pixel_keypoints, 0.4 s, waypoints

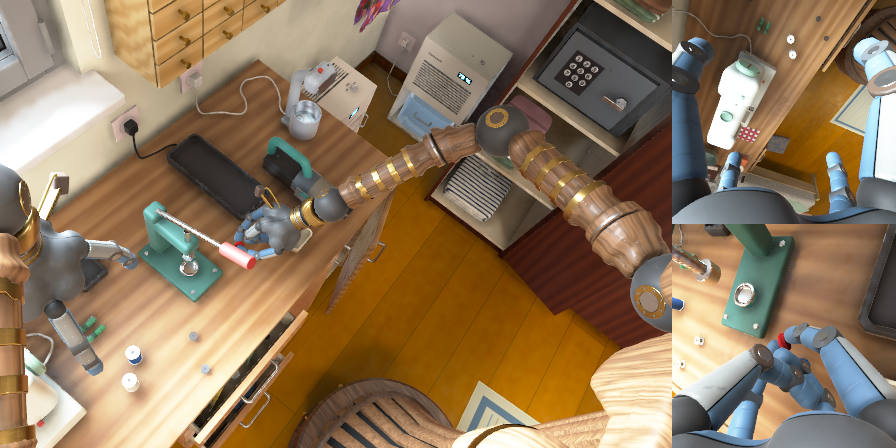R -246 48 1370, -83 33 44, 50 11 86, 0, tips 0 34 117, 13 1 180, 0 -2 145, -14 -1 180. L -391 107 733, -21 45 87, 77 -47 43, 195, tips 0 110 179, 110 0 179, 0 -110 179, -110 0 179. Camera 1338, 22 -45 -87

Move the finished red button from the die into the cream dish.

R463484515431509529436506528t500500501i496500498m500499499r504500498 L197563500
